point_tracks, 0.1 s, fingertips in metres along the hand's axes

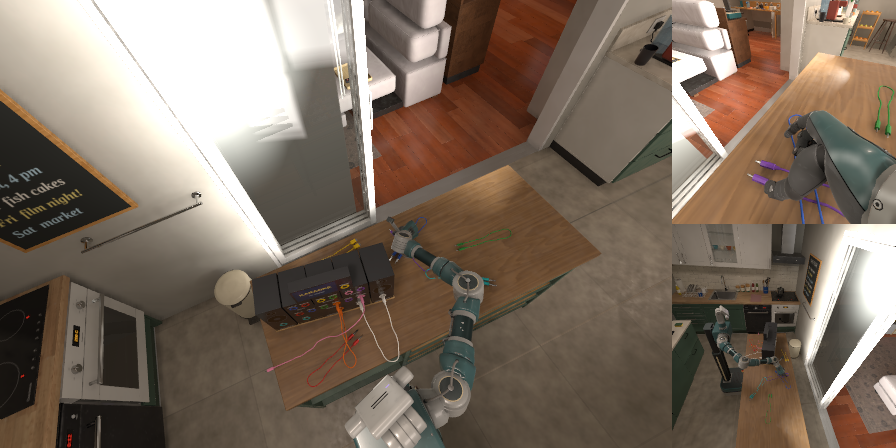R 315 20 1473, -18 5 98, 83 -52 18, 49, tips 15 3 124, 15 91 125, 7 44 74, -10 40 66, -21 39 60. Base. Camera 2213, -14 -52 -84
0: (411.0, 226.1, 1.355)
1: (394.8, 230.9, 1.467)
2: (406.2, 223.4, 1.479)
3 thumb: (0.015, 0.003, 0.124)
4 index: (0.015, 0.091, 0.125)
5 middle: (0.007, 0.044, 0.074)
6 ring: (-0.010, 0.040, 0.066)
7 little: (-0.021, 0.039, 0.060)
base: (0.000, 0.000, 0.000)

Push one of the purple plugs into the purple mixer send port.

0: (410.9, 226.6, 1.358)
1: (394.7, 231.3, 1.470)
2: (406.0, 223.9, 1.482)
3 thumb: (0.014, 0.003, 0.124)
5 middle: (0.007, 0.044, 0.073)
6 ring: (-0.010, 0.040, 0.065)
